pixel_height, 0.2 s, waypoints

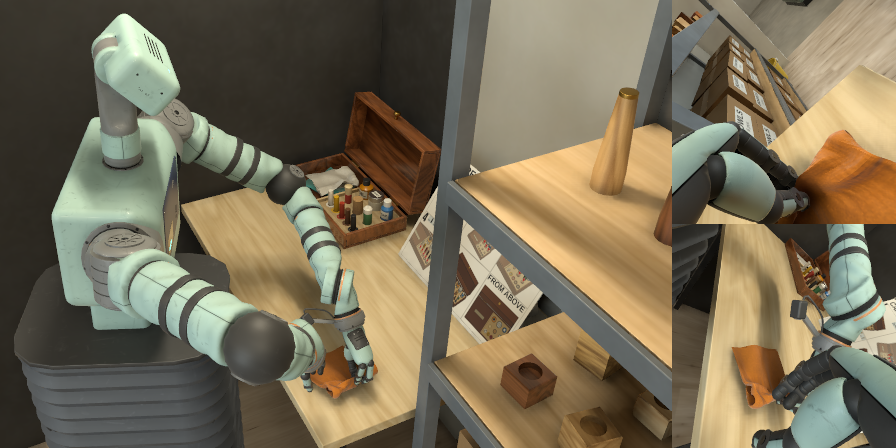R -39 1076 989, 6 100 -2, 23 0 97, 30, tips 13 18 104, 18 60 106, 3 61 105. L 52 1188 1091, -1 100 0, -57 -1 82, 0, tips 14 -30 105, 18 -42 105, 5 -41 104. Base. Camera 1218, 0 59 81, 100 0 0

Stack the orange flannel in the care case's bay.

R311377142500498500501t500500500m501501500 L362377031500485499500t502471486i497520490m499507496 B500500500
